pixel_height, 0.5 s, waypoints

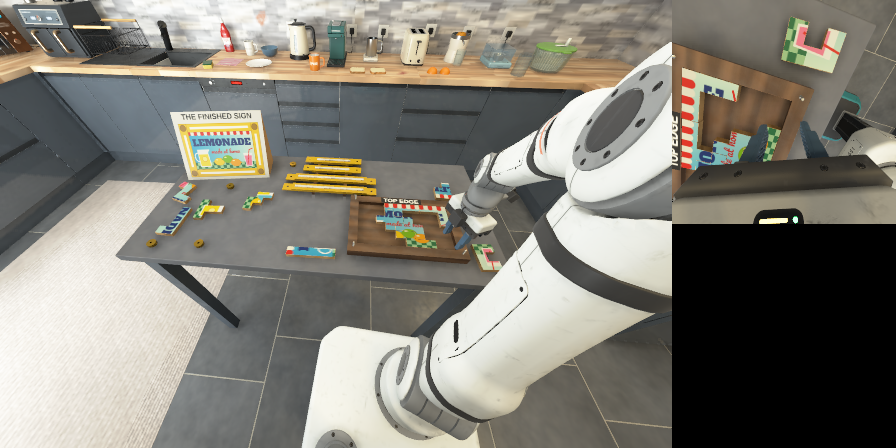R 332 512 373, 0 100 0, 30 0 -95, 45. Base. Head 9 50. Camera 594, 0 77 64, 100 0 0

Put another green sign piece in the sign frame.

R471240082500623499500
